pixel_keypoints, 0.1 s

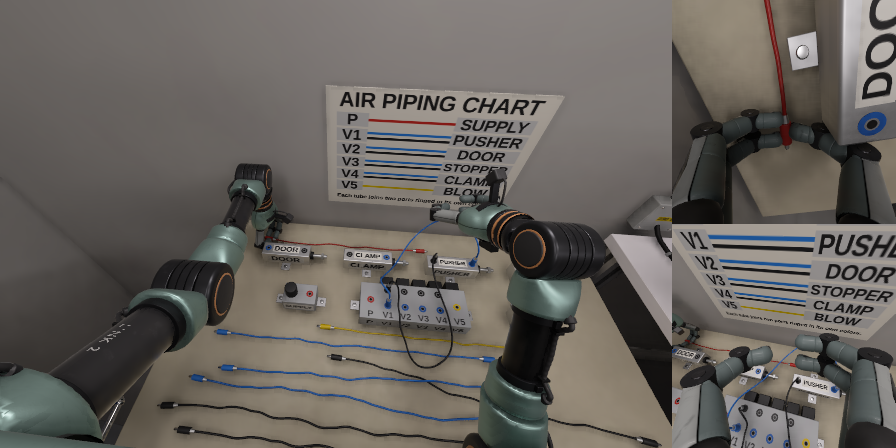R 228 -37 570, -14 -29 95, 99 -12 11, 21, tips 0 -20 129, 12 19 130, -12 18 130. L -192 47 860, 0 66 75, -34 71 -62, 4, tips 0 13 128, 12 -9 129, -12 -8 129. Base. Camera 675, 0 -66 -75

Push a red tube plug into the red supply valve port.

R654496502602472501625468502t500500500i500500500m500500500 L426475484434521488437515481t500484490i500513493m500512493 B500500500
